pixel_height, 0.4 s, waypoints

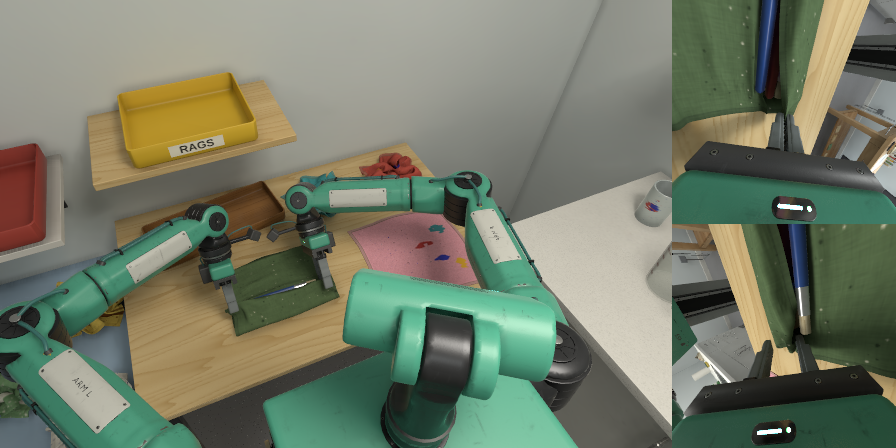R -21 888 614, 26 75 -61, -29 66 69, 34. L -228 869 531, 20 86 -47, 34 -51 -79, 3. Base. Camera 921, 0 74 67, 100 -1 0

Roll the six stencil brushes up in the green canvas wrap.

R324280031500500501497 L232305052500500500501 B500500500
